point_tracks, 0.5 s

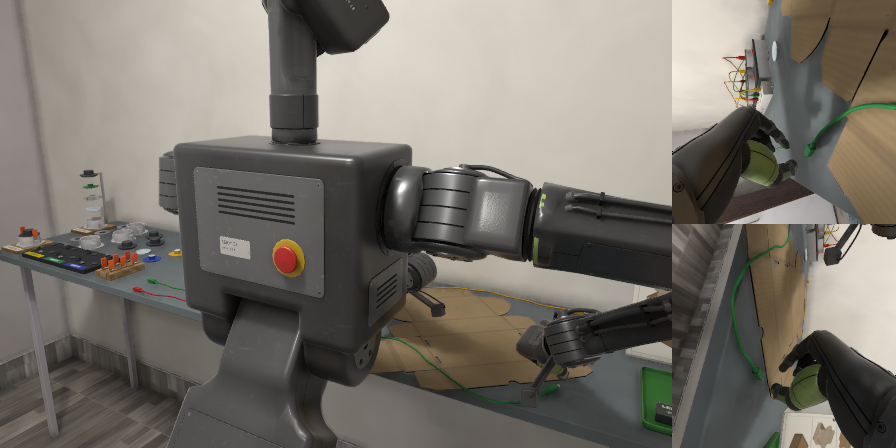R 397 267 902, 59 59 54, -49 -27 83, 9, tips 15 30 124, 15 64 125, 6 44 74, -10 41 66, -21 39 60. L 31 209 1109, -70 68 20, -1 27 -96, 9, tips 15 -30 124, 15 -64 125, 6 -44 74, -10 -40 66, -21 -39 60. Base. Camera 1339, 0 -97 -26
0: (527.0, 338.7, 0.837)
1: (559.0, 373.3, 0.890)
2: (545.6, 365.2, 0.914)
3: (0.015, 0.030, 0.124)
4: (0.015, 0.064, 0.125)
5: (0.006, 0.044, 0.074)
6: (-0.010, 0.041, 0.066)
7: (-0.021, 0.039, 0.060)
10: (387.4, 280.9, 1.085)
11: (348.7, 319.0, 1.095)
12: (348.6, 313.0, 1.124)
13: (0.015, -0.030, 0.124)
14: (0.015, -0.064, 0.125)
15: (0.006, -0.044, 0.074)
16: (-0.010, -0.040, 0.066)
17: (-0.021, -0.039, 0.060)
base: (0.000, 0.000, 0.000)

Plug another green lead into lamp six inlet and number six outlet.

0: (526.5, 346.0, 0.835)
1: (558.8, 377.5, 0.892)
2: (544.8, 369.9, 0.915)
10: (388.3, 287.4, 1.091)
11: (348.6, 324.3, 1.099)
12: (348.1, 318.2, 1.127)
